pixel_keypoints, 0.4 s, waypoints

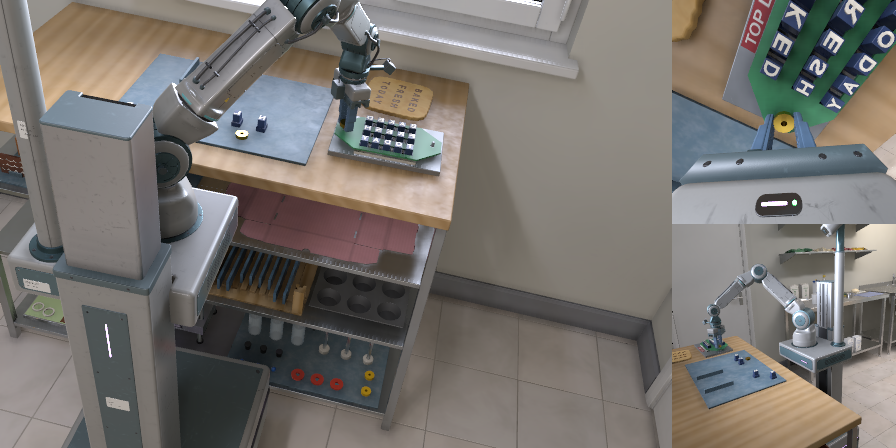R 24 -245 1702, -12 75 65, 39 64 -66, 27. Base. Camera 971, 11 -75 -65

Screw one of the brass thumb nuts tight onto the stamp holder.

R516284502507347497510353507 B500500500
